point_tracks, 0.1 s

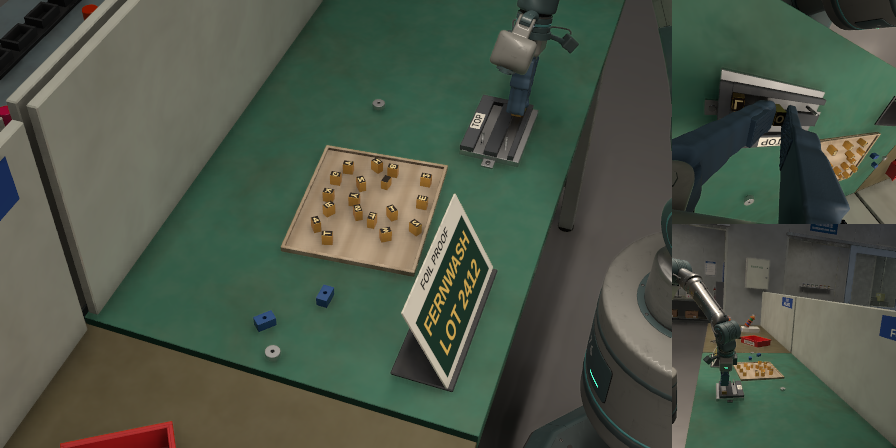R 335 -216 1863, -12 91 39, -34 33 -88, 12. Base. Camera 1225, -3 -71 -70
0: (528.3, 42.5, 1.817)
1: (517.1, 104.2, 1.877)
2: (514.0, 108.1, 1.849)
base: (0.000, 0.000, 0.000)

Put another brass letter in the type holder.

0: (527.8, 44.4, 1.821)
1: (516.6, 106.3, 1.879)
2: (514.0, 109.7, 1.855)
